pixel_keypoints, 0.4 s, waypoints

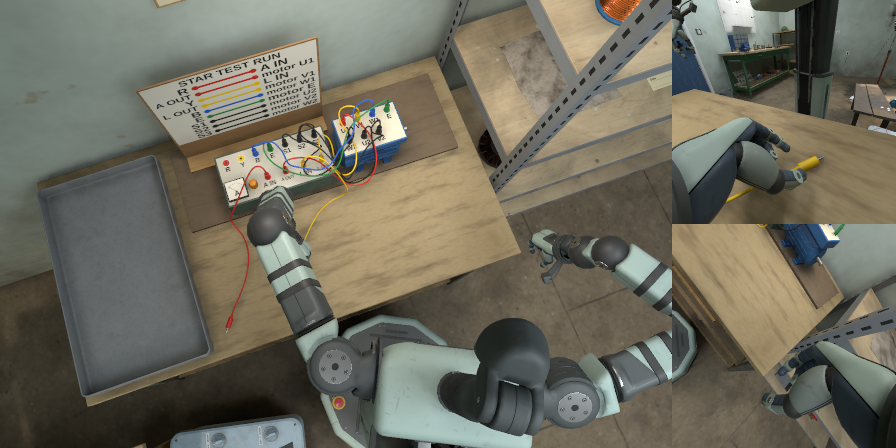R 502 82 1313, 13 52 85, -40 -75 52, 17, tips 13 18 104, 13 60 105, 5 36 63, -8 34 56. L -114 126 1424, -22 81 54, -95 -31 9, 17, tips 13 -18 104, 13 -60 105, 5 -37 63, -8 -34 55. Base. Camera 2268, 0 -24 -97

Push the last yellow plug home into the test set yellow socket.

R709512500705559498694537501t500500500i500500500m501500500r500500500 L465516505450565504464572503t500500500i500500500m500500500r500500500 B500500500
